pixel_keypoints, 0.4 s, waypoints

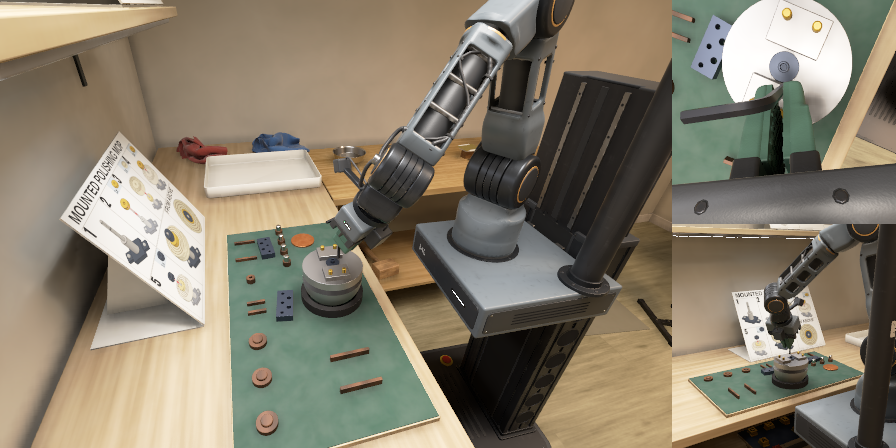R 18 30 639, -39 52 76, 71 -35 60, 5. Base. Camera 526, 2 -85 -52

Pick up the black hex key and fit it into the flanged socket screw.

R537470507503527508511521503 B500500500
